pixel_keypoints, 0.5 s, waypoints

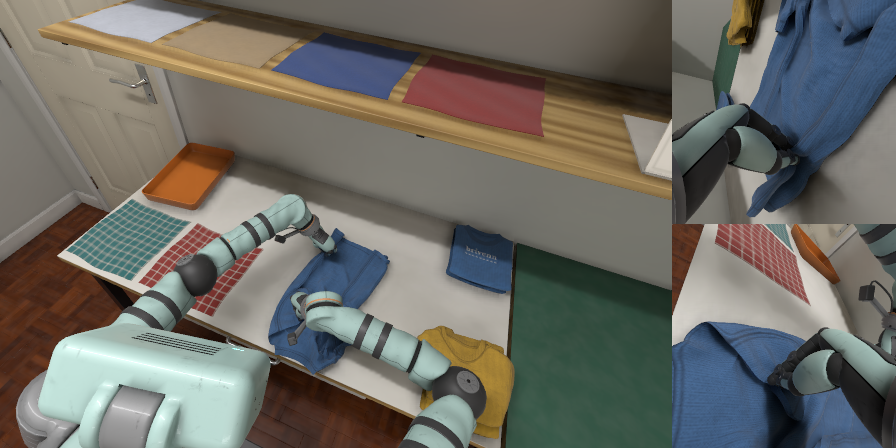R -91 239 885, -5 67 74, -50 -66 57, 0, tips 11 41 103, 17 35 103, 3 43 107. L -27 85 1029, 8 40 91, -85 -46 28, 0, tips 13 -35 104, 19 -42 106, 4 -37 104. Base. Camera 1641, 5 -67 -74

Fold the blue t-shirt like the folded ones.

R462590474466635474461622479t507533477i497479485m502483489 L487513487487532490495539487t506462474i495528483m501512492 B500500500
